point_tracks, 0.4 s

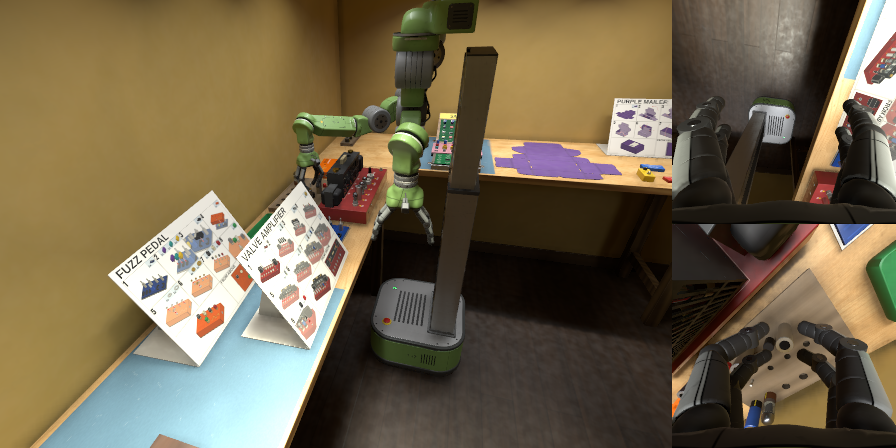R -108 -166 1483, 5 86 51, -83 32 -45, 31, tips 19 -23 147, 18 23 147, -18 23 146, -18 -23 147. L 179 27 947, 4 86 51, -98 -6 18, 126, tips 18 74 147, 18 -74 147, -18 -74 147, -18 74 147. Base. Camera 722, -4 -86 -51
0: (306.7, 156.7, 1.422)
1: (314.6, 182.1, 1.495)
2: (304.2, 185.4, 1.472)
3: (0.019, -0.023, 0.147)
4: (0.018, 0.023, 0.147)
5: (-0.018, 0.023, 0.146)
6: (-0.018, -0.023, 0.147)
10: (404.0, 193.1, 0.886)
11: (374.3, 231.4, 0.960)
12: (429.3, 234.9, 0.934)
13: (0.018, 0.074, 0.147)
14: (0.018, -0.074, 0.147)
15: (-0.018, -0.074, 0.147)
16: (-0.018, 0.074, 0.147)
base: (0.000, 0.000, 0.000)

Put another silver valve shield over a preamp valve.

0: (307.0, 157.1, 1.423)
1: (314.5, 182.6, 1.496)
2: (304.2, 185.8, 1.472)
4: (0.018, 0.024, 0.147)
5: (-0.018, 0.023, 0.147)
6: (-0.018, -0.024, 0.147)
10: (404.0, 193.0, 0.886)
11: (374.3, 231.4, 0.961)
12: (429.3, 234.8, 0.934)
